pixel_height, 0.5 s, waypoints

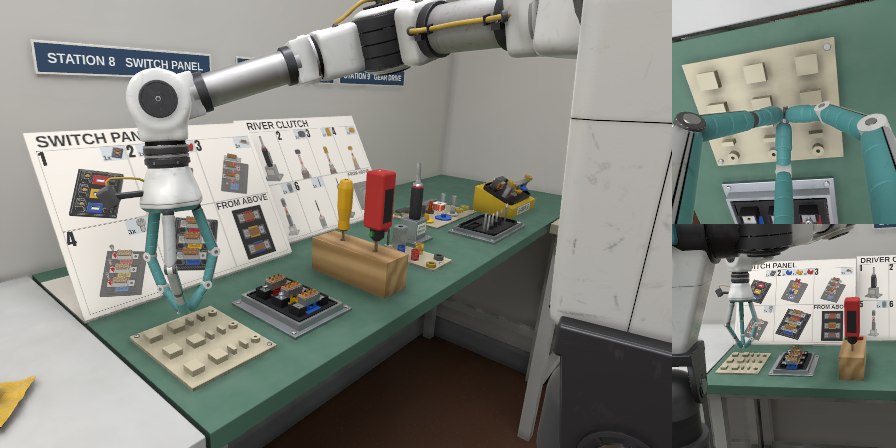R -211 320 600, 8 99 -10, -14 11 98, 4, tips 0 -8 199, 7 5 199, -8 4 199. Camera 377, 1 30 95, 100 -4 0

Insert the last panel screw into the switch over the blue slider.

R202300059485572466497t500500500i498500499m502499500
